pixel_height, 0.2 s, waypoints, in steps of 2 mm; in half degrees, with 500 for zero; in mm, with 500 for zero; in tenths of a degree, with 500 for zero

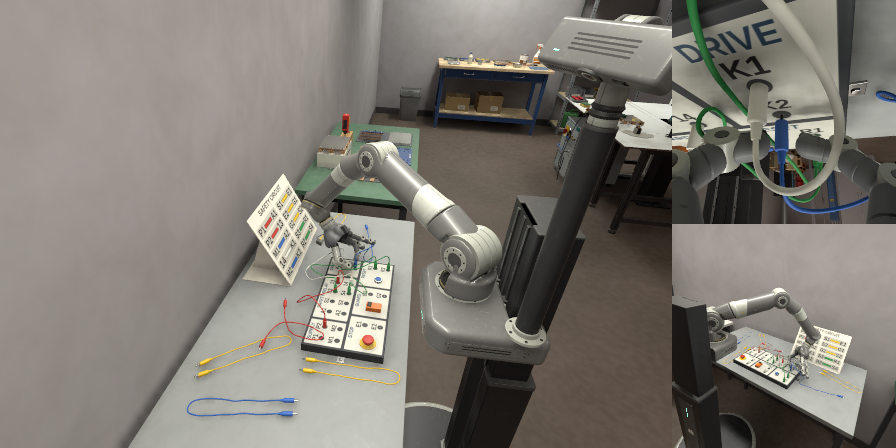R 95 929 1261, 58 75 -32, 51 -3 86, 20, tips 0 -24 157, 30 124 157, 0 20 160, -30 125 157. Base. Camera 1844, 1 51 86, 100 -2 0

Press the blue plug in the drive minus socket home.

R354261461511500520497t500501501i500500500m500500500r500500500
